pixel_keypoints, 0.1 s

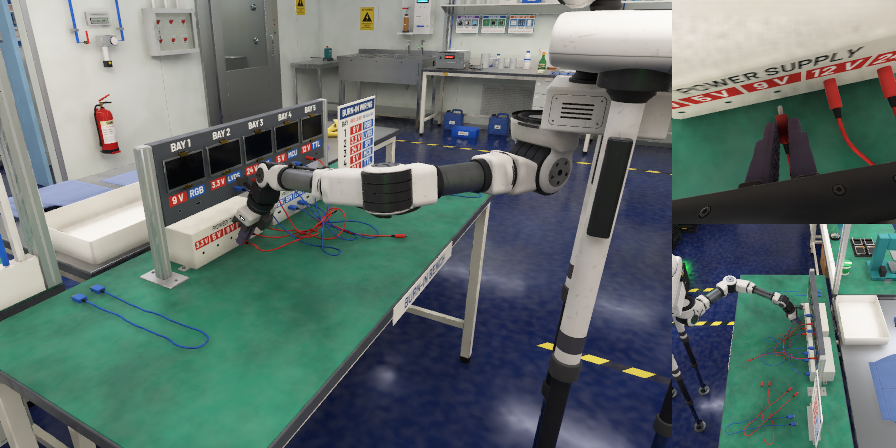R -247 39 1289, -43 69 58, 50 -35 79, 11. Base. Camera 587, -1 -92 -39

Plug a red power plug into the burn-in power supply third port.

R421473501403522504409518497
